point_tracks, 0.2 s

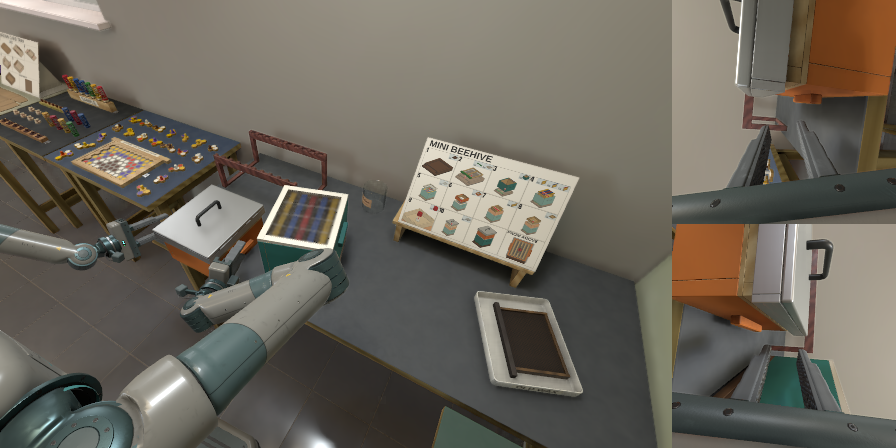R -299 84 1003, 13 -53 84, 19 -82 -55, 39. L -604 -5 1140, 61 -40 69, 9 89 44, 39. Base. Camera 902, 1 -71 -71
0: (223.1, 275.2, 0.902)
1: (239.1, 256.8, 1.019)
2: (239.7, 242.3, 0.987)
10: (129.9, 236.2, 1.057)
11: (167.9, 229.1, 1.153)
12: (162.4, 214.2, 1.127)
base: (0.000, 0.000, 0.000)

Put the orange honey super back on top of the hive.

0: (225.3, 287.2, 0.942)
1: (240.3, 263.9, 1.053)
2: (238.3, 251.4, 1.015)
10: (133.1, 241.7, 1.082)
11: (171.1, 232.3, 1.167)
12: (165.5, 219.2, 1.132)
